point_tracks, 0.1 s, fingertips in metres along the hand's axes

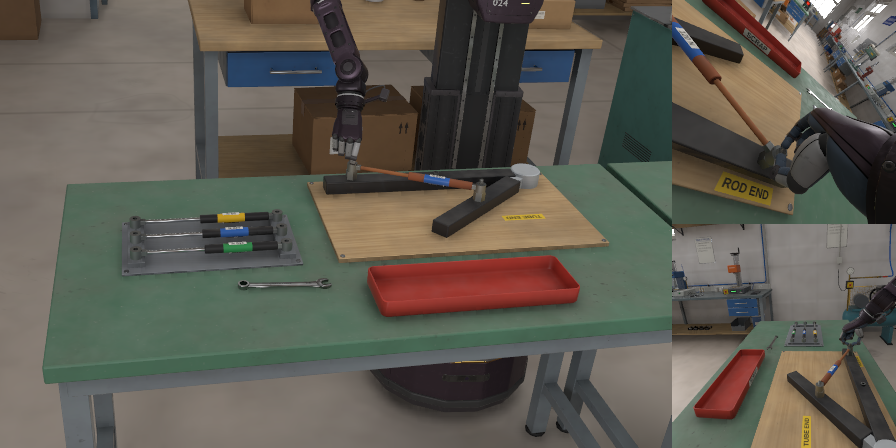R 35 -136 1862, -7 87 49, -2 49 -87, 3, tips 15 28 90, 15 49 92, 6 36 54, -8 34 49, -18 34 44. Base. Camera 843, 6 -87 -48
0: (354.8, 110.9, 1.804)
1: (350.7, 159.5, 1.872)
2: (350.7, 163.8, 1.852)
3 thumb: (0.015, 0.028, 0.090)
4 index: (0.015, 0.049, 0.092)
5 middle: (0.006, 0.036, 0.054)
6 ring: (-0.008, 0.034, 0.049)
7 little: (-0.018, 0.034, 0.044)
base: (0.000, 0.000, 0.000)

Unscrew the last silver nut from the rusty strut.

0: (353.9, 110.9, 1.805)
1: (350.5, 159.4, 1.873)
2: (349.3, 163.9, 1.852)
3 thumb: (0.015, 0.025, 0.090)
4 index: (0.014, 0.051, 0.092)
6 ring: (-0.008, 0.034, 0.050)
7 little: (-0.017, 0.034, 0.044)
